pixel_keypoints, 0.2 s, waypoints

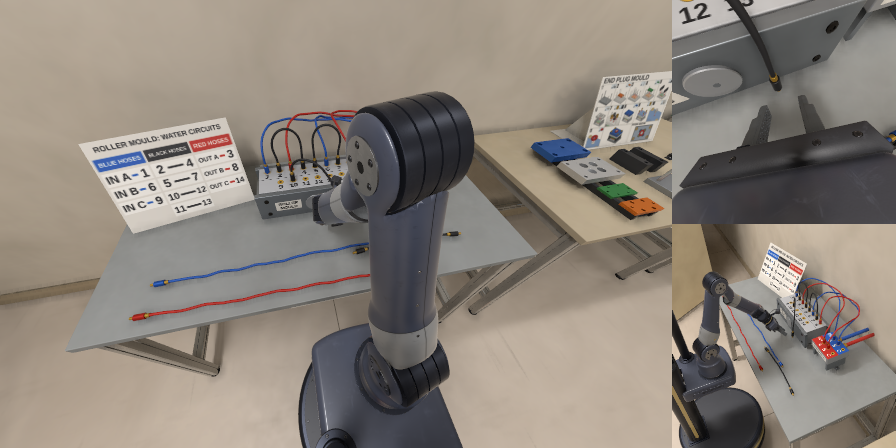R 11 -40 766, 15 -2 99, 97 -18 -15, 42. Base. Head -11 50. Camera 1425, 0 -64 -77

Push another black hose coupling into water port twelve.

R503475538495482528510476539
